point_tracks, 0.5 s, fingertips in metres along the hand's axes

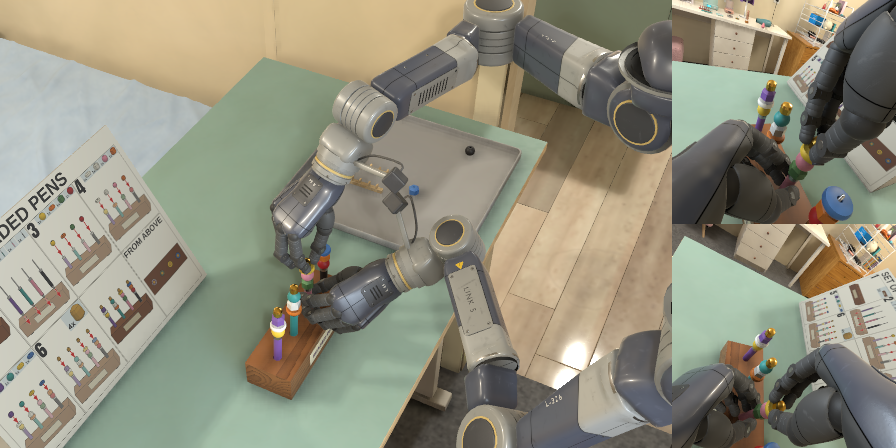R -41 52 1314, 0 71 70, -80 43 -43, 5, tips 15 36 125, 24 56 126, 6 58 125, -10 40 62, -21 40 55. L -38 106 1360, -69 10 72, 54 -59 60, 6, tips 15 -37 124, 21 -58 125, 4 -58 126, -12 -53 122, -27 -54 109. Base. Camera 1111, 0 -72 -70
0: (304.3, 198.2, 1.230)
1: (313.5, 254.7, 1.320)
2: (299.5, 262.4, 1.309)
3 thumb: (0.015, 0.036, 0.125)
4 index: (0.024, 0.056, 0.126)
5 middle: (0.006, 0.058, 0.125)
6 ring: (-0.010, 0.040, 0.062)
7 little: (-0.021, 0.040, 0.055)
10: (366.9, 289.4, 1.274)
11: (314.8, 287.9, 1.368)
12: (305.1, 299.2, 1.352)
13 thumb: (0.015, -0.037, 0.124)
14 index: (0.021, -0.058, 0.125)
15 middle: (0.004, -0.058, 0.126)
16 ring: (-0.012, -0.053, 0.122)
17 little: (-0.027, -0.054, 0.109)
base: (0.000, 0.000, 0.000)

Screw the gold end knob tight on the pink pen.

0: (303.6, 198.7, 1.230)
1: (312.9, 260.6, 1.312)
2: (299.7, 258.2, 1.316)
3 thumb: (0.016, 0.043, 0.123)
4 index: (0.023, 0.053, 0.125)
5 middle: (0.007, 0.055, 0.124)
6 ring: (-0.010, 0.041, 0.061)
10: (367.2, 289.4, 1.274)
11: (313.8, 289.2, 1.366)
12: (306.5, 297.7, 1.354)
13 thumb: (0.017, -0.049, 0.120)
14 index: (0.020, -0.049, 0.121)
15 middle: (0.004, -0.055, 0.124)
17 little: (-0.027, -0.055, 0.109)
